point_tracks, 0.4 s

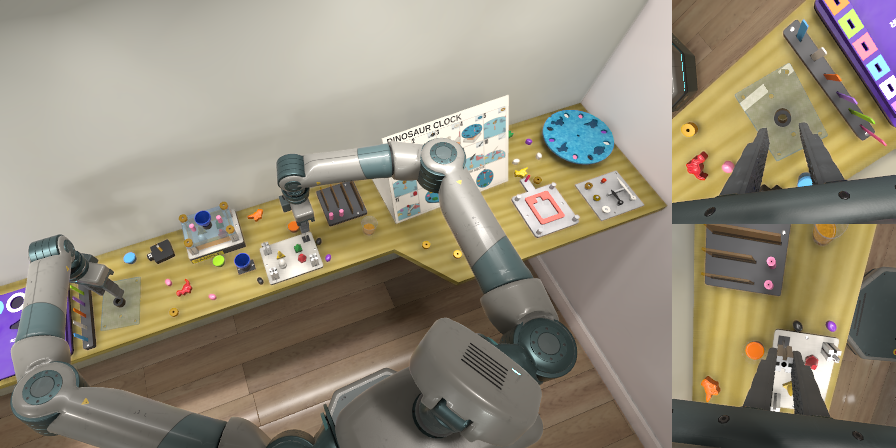R -93 2 1223, 3 47 88, 34 83 -45, 19. L -616 185 1174, 3 47 88, -98 -14 11, 42. Base. Camera 2041, -3 -47 -88
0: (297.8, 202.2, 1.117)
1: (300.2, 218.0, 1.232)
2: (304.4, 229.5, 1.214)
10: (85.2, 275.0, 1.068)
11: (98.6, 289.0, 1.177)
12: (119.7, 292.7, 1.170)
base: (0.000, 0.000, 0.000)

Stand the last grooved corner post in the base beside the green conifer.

0: (298.6, 207.0, 1.139)
1: (301.9, 224.7, 1.250)
2: (304.1, 230.6, 1.241)
10: (85.2, 275.0, 1.068)
11: (98.6, 289.0, 1.177)
12: (119.7, 292.6, 1.170)
